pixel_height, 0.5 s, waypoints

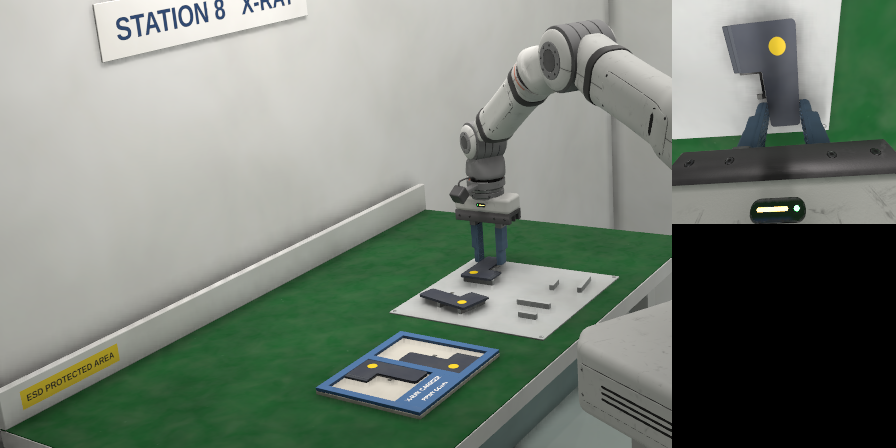R 223 655 1868, 0 100 0, -81 0 59, 34. Base. Camera 679, -3 29 96, 100 10 0

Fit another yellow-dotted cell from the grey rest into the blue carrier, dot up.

R484252045500520499496 B500500500
